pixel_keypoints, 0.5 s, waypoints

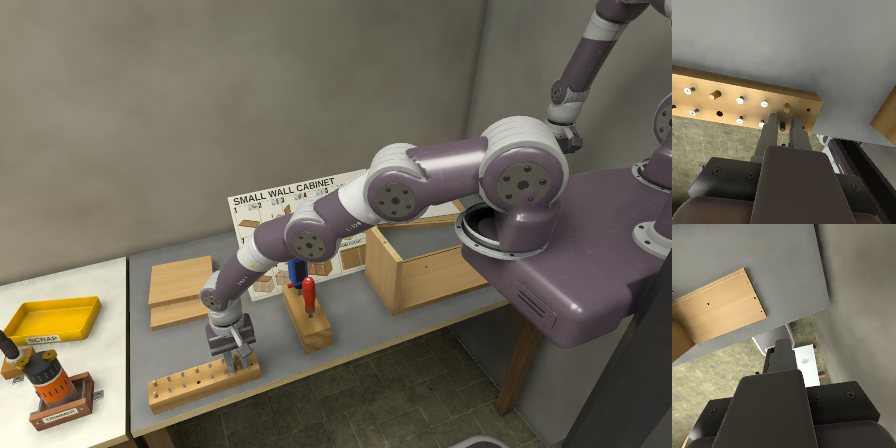R 547 -124 1101, 2 82 57, 98 -12 15, 0. L -225 316 957, 2 82 57, 92 -23 31, 20. Base. Camera 1659, -2 -82 -57

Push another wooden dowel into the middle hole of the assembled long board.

R718364501 L393652502406703498398708504 B500499500
